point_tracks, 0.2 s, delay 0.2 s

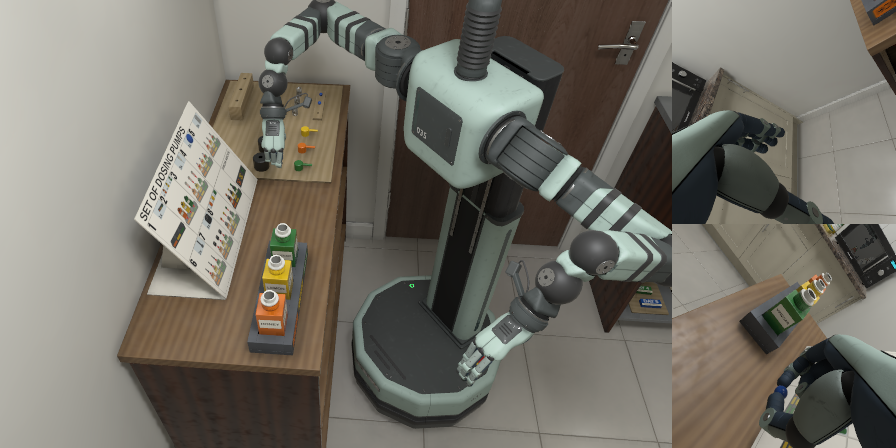R -144 -154 1397, 0 69 72, -2 72 -69, 2, tips 14 27 90, 15 48 91, 5 37 57, -8 35 50. L 264 241 974, -1 69 72, 87 -36 35, 81, tips 13 10 103, 18 -89 104, 3 -89 105, -11 -90 102. Base. Camera 1067, 0 -69 -73
0: (275.1, 124.2, 1.310)
1: (279.3, 159.9, 1.404)
2: (278.4, 165.5, 1.389)
3: (0.014, 0.027, 0.090)
4: (0.015, 0.048, 0.091)
5: (0.005, 0.037, 0.057)
6: (-0.008, 0.035, 0.050)
10: (498.0, 320.4, 0.887)
11: (504.4, 345.9, 0.991)
12: (460.7, 370.8, 0.956)
13: (0.013, 0.010, 0.103)
14: (0.018, -0.089, 0.104)
15: (0.003, -0.089, 0.105)
16: (-0.011, -0.090, 0.102)
base: (0.000, 0.000, 0.000)

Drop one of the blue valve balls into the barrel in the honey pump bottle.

0: (267.5, 145.2, 1.227)
1: (272.1, 182.0, 1.321)
2: (272.2, 187.6, 1.307)
3: (0.014, 0.030, 0.090)
4: (0.015, 0.046, 0.090)
6: (-0.008, 0.034, 0.050)
10: (498.0, 320.7, 0.887)
11: (504.4, 346.1, 0.991)
12: (460.7, 371.0, 0.956)
